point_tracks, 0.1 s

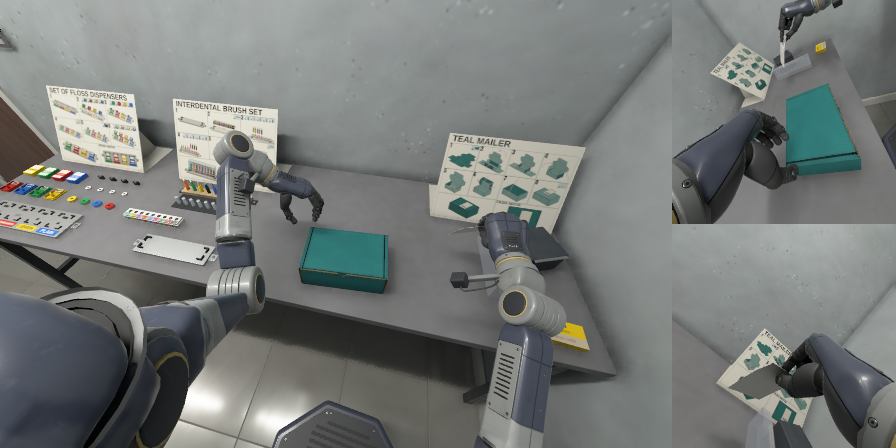R 348 6 605, 20 -10 97, 4 -99 -11, 0, tips 15 43 124, 17 51 125, 6 45 63, -10 42 56, -22 42 51. L -85 -17 684, 13 76 64, -98 19 -3, 40, tips 15 -20 124, 21 -74 125, 4 -75 125, -13 -77 122, -28 -79 109. Base. Camera 661, 0 -67 -74
0: (503.8, 232.7, 0.488)
1: (481.0, 229.9, 0.606)
2: (481.9, 221.5, 0.604)
3: (0.015, 0.043, 0.124)
4: (0.017, 0.051, 0.125)
5: (0.006, 0.045, 0.063)
6: (-0.010, 0.042, 0.056)
7: (-0.022, 0.042, 0.051)
10: (292.9, 177.8, 0.607)
11: (292.3, 218.9, 0.683)
12: (314.3, 214.6, 0.685)
13: (0.015, -0.020, 0.124)
14: (0.021, -0.074, 0.125)
15: (0.004, -0.075, 0.125)
16: (-0.013, -0.077, 0.122)
17: (-0.028, -0.079, 0.109)
base: (0.000, 0.000, 0.000)

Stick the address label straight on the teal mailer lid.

0: (477.9, 231.1, 0.485)
1: (460.7, 230.2, 0.603)
2: (461.6, 221.8, 0.601)
3: (0.021, 0.079, 0.103)
4: (0.025, 0.016, 0.102)
6: (-0.010, 0.043, 0.056)
7: (-0.021, 0.041, 0.051)
10: (298.4, 182.5, 0.599)
11: (291.8, 220.2, 0.682)
12: (315.4, 221.0, 0.678)
13: (0.015, -0.017, 0.124)
14: (0.021, -0.076, 0.125)
17: (-0.028, -0.078, 0.109)
